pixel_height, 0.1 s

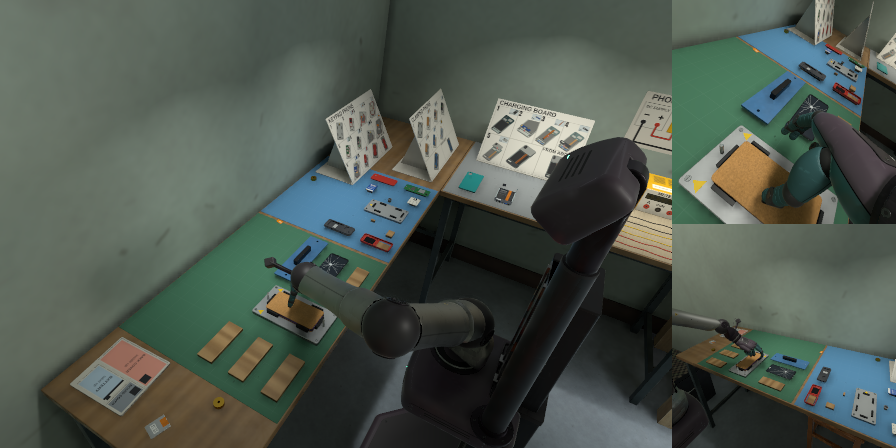R -69 944 871, -26 96 9, 29 -1 96, 81, tips 15 1 124, 23 96 126, 6 97 125, -10 40 66, -21 39 59. Base. Camera 1012, 3 62 79, 100 -5 0

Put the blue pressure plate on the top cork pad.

R297274072498451474481t500512500i500489500m500488500r500500500l500500500 B500500500
